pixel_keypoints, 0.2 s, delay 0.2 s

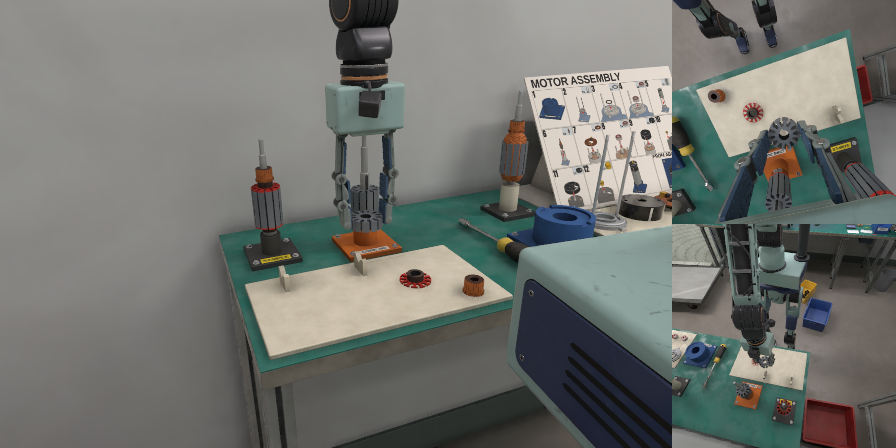R 44 -20 687, 3 92 38, -96 14 -25, 49. Base. Camera 362, -4 -92 -38

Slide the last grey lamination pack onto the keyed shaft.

R526254526546376520508381529 B500500500
